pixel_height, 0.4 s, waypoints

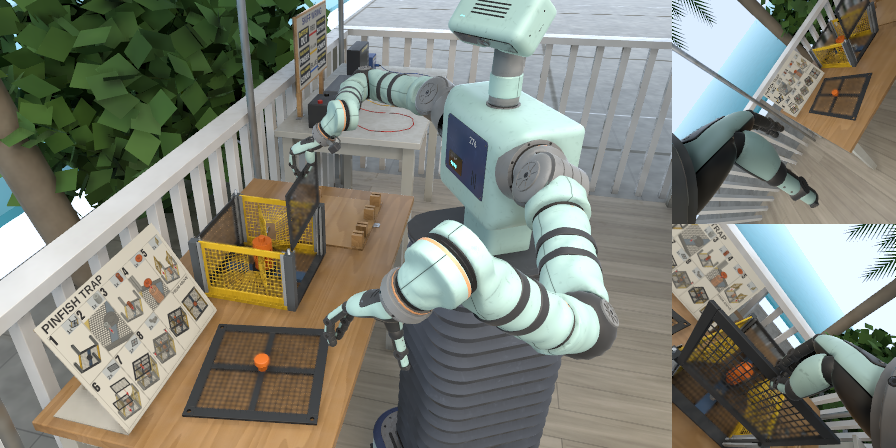R -101 627 1303, -7 99 7, -98 -9 20, 0, tips 13 32 104, 20 45 105, 6 44 105. L 35 503 522, 0 100 0, 85 0 -52, 81, tips 13 10 103, 18 -89 104, 3 -90 105. Base. Camera 972, -1 52 86, 100 2 0

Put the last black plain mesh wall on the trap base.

R300177336499500500500t504527486i497487494m498486492 L368348468 B500500500
